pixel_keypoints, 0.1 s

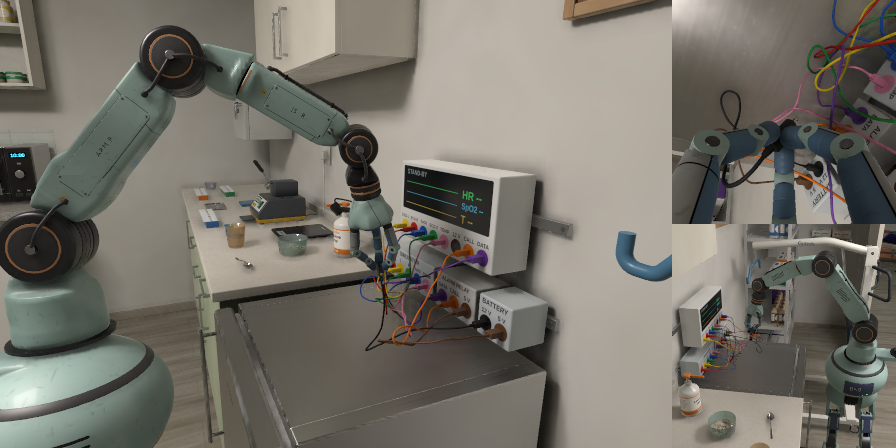R 90 80 888, 20 91 36, 92 -30 25, 6, tips 0 -13 146, 5 3 142, -13 8 146. Base. Camera 483, 0 -97 -24

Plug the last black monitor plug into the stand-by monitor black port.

R537470503547547509556542502t500508496i497498497m510491493
